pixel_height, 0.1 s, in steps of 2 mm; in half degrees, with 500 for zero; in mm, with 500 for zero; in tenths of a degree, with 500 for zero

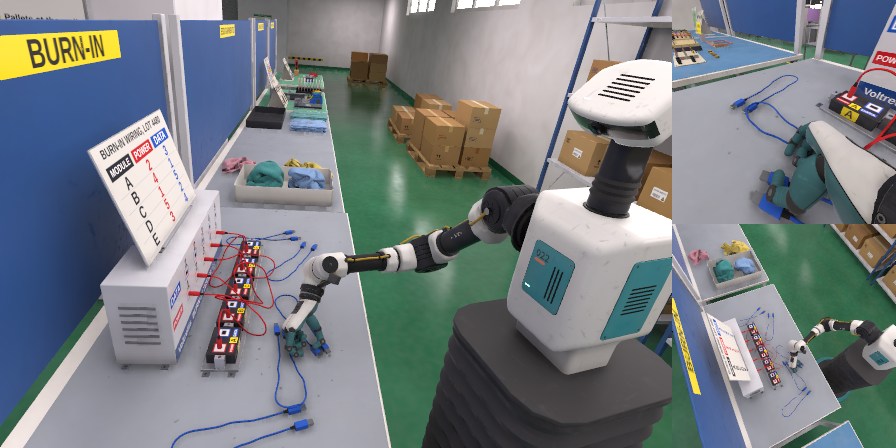R -12 764 779, 35 82 -46, -80 0 -60, 14, tips 21 26 105, 17 67 108, 7 43 74, -10 41 66, -21 39 59. Base. Camera 1619, 3 44 90, 100 -8 0

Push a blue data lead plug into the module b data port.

R305356425500501501499t494500502i500500500m500500500r500500499l500500500 B500500500
